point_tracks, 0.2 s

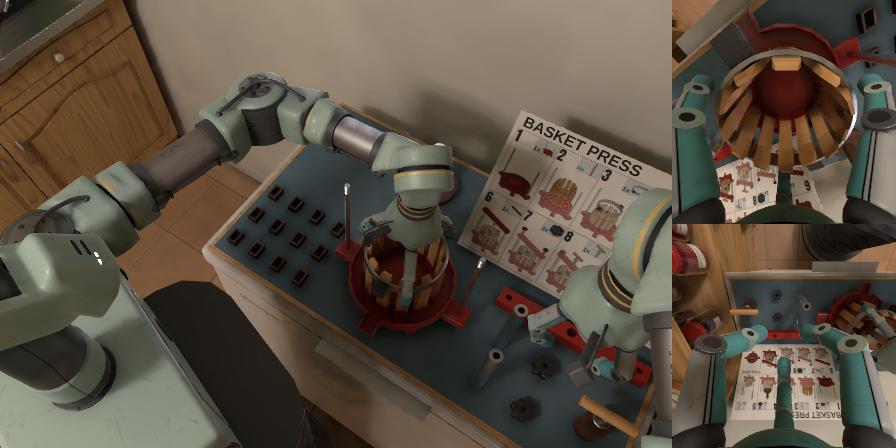R 285 139 643, 3 52 85, -43 -76 48, 44, tips 0 -30 146, 26 15 146, -26 15 147. L 125 51 936, 2 53 85, -82 -48 32, 142, tips 0 91 142, 76 -43 144, -74 -42 144. Base. Camera 990, -3 -52 -85
0: (614.6, 298.5, 0.540)
1: (590.4, 362.8, 0.627)
2: (556.2, 316.2, 0.658)
3: (0.000, -0.030, 0.146)
4: (0.026, 0.015, 0.146)
5: (-0.026, 0.015, 0.147)
10: (413.4, 215.2, 0.834)
11: (367.5, 229.8, 0.962)
12: (447.5, 275.9, 0.911)
13: (0.000, 0.091, 0.142)
14: (0.076, -0.043, 0.144)
15: (-0.074, -0.042, 0.144)
base: (0.000, 0.000, 0.000)

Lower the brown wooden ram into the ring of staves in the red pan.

0: (614.6, 298.2, 0.541)
1: (590.5, 362.5, 0.627)
2: (556.3, 316.1, 0.658)
4: (0.025, 0.015, 0.146)
5: (-0.026, 0.015, 0.146)
10: (413.5, 215.2, 0.835)
11: (367.6, 229.8, 0.962)
12: (447.6, 275.8, 0.911)
13: (0.000, 0.090, 0.143)
14: (0.077, -0.044, 0.143)
15: (-0.077, -0.044, 0.143)
